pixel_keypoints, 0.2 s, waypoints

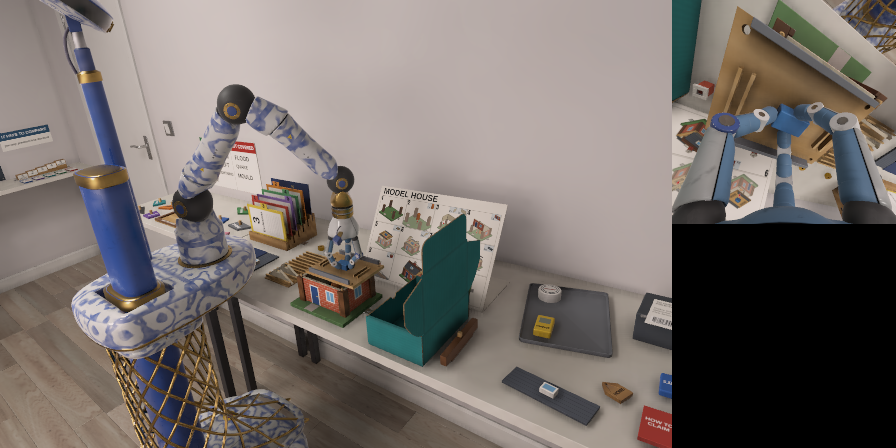R 29 112 1338, 7 92 40, -75 -22 63, 23, tips 0 -17 145, 18 11 146, -18 10 146. Base. Camera 1548, -10 -92 -38

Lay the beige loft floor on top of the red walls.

R497501506505559510496555504t500509496i477492488m523492488 B500500500
